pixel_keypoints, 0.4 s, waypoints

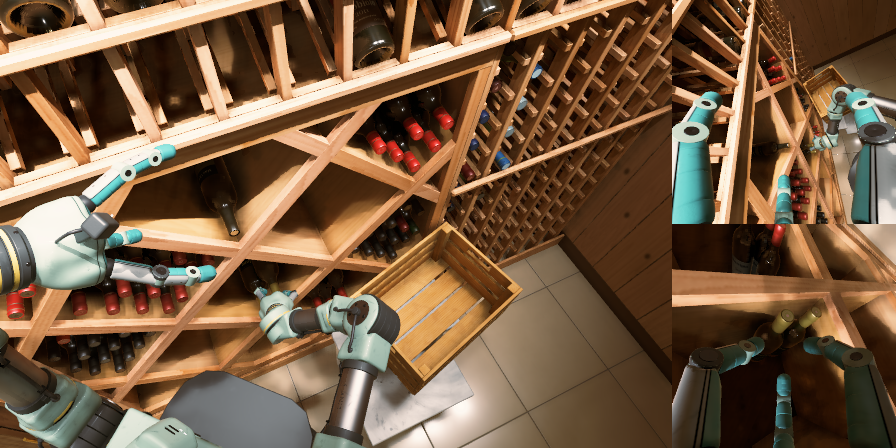R -180 219 1304, -19 -10 98, -90 41 -13, 52, tips 0 -34 147, 29 17 146, -29 17 146. L -201 -2 525, 58 -21 79, 64 71 -29, 142, tips 0 82 147, 71 -41 147, -71 -41 147. Camera 1613, -1 -52 -85

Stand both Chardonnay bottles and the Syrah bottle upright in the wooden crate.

R428622504445598503420617509t500500500i500500500m500500500 L221532499368572499295427501
